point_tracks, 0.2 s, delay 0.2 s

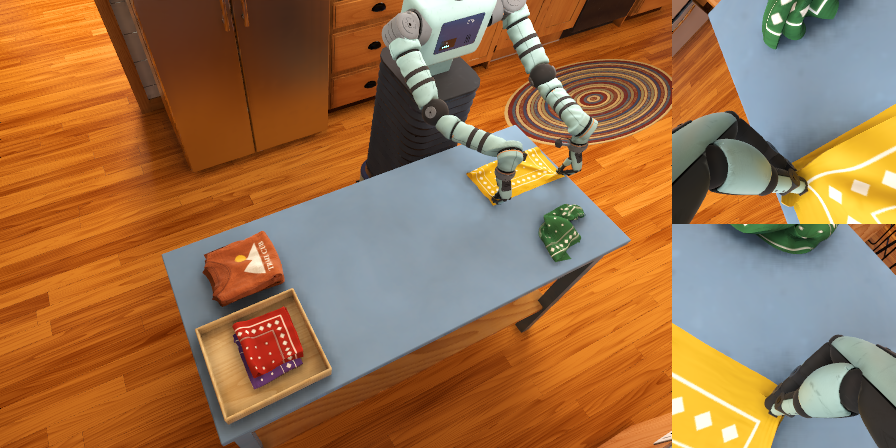R 569 -96 1587, -11 22 97, 19 96 -19, 0, tips 9 40 104, 15 40 105, 3 44 108. L 835 -196 1665, -27 28 92, -57 -81 8, 0, tips 14 -35 106, 14 -42 105, 6 -40 107. Base. Camera 2098, 3 -57 -82
0: (512.1, 185.8, 1.471)
1: (494.6, 193.2, 1.589)
2: (496.1, 198.6, 1.585)
3: (0.009, 0.040, 0.104)
4: (0.015, 0.040, 0.105)
5: (0.003, 0.044, 0.108)
10: (584.3, 157.2, 1.554)
11: (557.5, 168.3, 1.666)
12: (560.8, 172.7, 1.664)
13: (0.014, -0.035, 0.106)
14: (0.014, -0.042, 0.105)
15: (0.006, -0.040, 0.107)
base: (0.000, 0.000, 0.000)

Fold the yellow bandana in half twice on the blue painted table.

0: (512.2, 186.1, 1.471)
1: (494.8, 193.5, 1.589)
2: (496.3, 198.9, 1.585)
3: (0.015, 0.055, 0.098)
4: (0.016, 0.030, 0.100)
5: (0.004, 0.033, 0.103)
10: (584.3, 157.6, 1.555)
11: (557.5, 168.7, 1.666)
12: (560.8, 173.0, 1.665)
13: (0.014, -0.054, 0.099)
14: (0.016, -0.030, 0.101)
15: (0.004, -0.033, 0.103)
